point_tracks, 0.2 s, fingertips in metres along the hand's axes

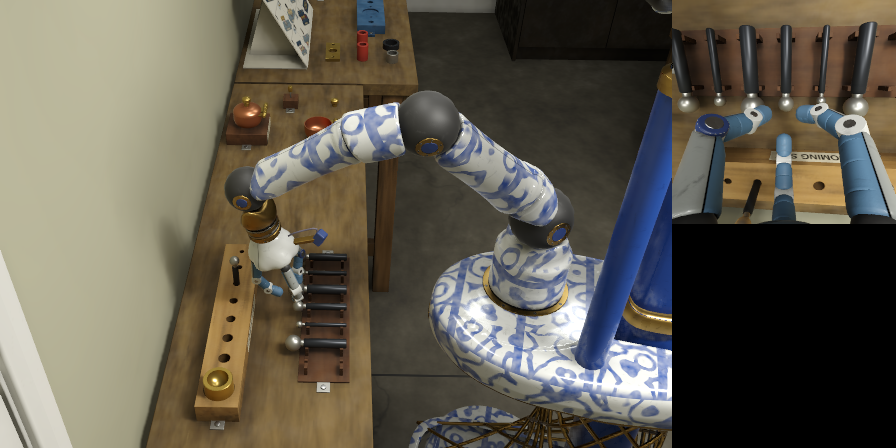R -86 120 1410, 25 71 66, -50 68 -54, 30, tips 0 -23 146, 20 11 147, -20 12 146. Base. Camera 1060, 1 -77 -63
0: (269.7, 242.7, 1.331)
1: (296.1, 277.4, 1.423)
2: (281.9, 296.8, 1.396)
3 thumb: (0.000, -0.023, 0.146)
4 index: (0.020, 0.011, 0.147)
5 middle: (-0.020, 0.012, 0.146)
base: (0.000, 0.000, 0.000)

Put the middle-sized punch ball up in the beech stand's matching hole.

0: (272.3, 250.1, 1.339)
1: (298.9, 283.9, 1.432)
2: (285.0, 303.3, 1.405)
3 thumb: (0.000, -0.022, 0.146)
